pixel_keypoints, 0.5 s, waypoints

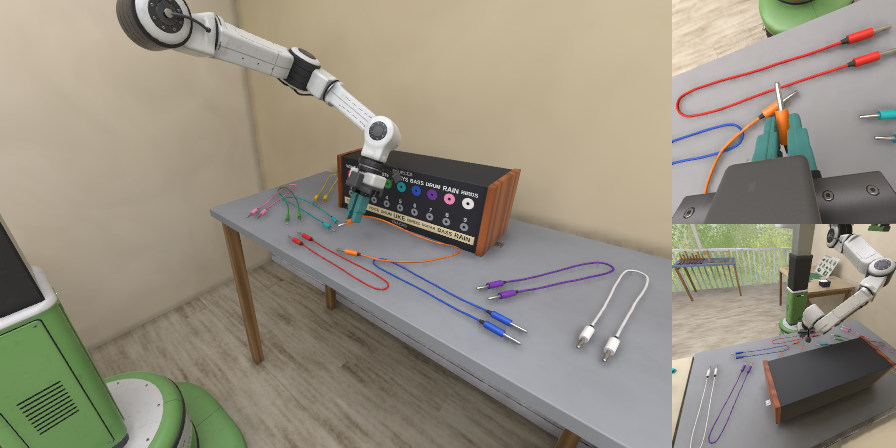R 48 -19 817, -31 93 20, -58 -35 74, 12. Base. Camera 1289, -3 -89 -45

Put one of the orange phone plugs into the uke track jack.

R520398489523468477515468453 B500500500
